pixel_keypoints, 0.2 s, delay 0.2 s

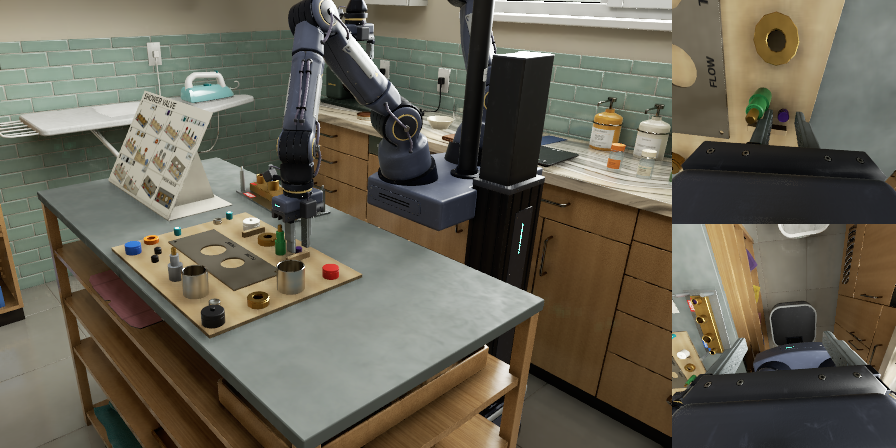R 57 -482 1730, -1 92 38, 76 -24 60, 110. L -84 45 1280, -1 92 38, 72 -26 64, 32. Base. Camera 563, 1 -92 -38

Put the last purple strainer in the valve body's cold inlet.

R518201500501265500533261500 L461455500466527495457532506 B500500500
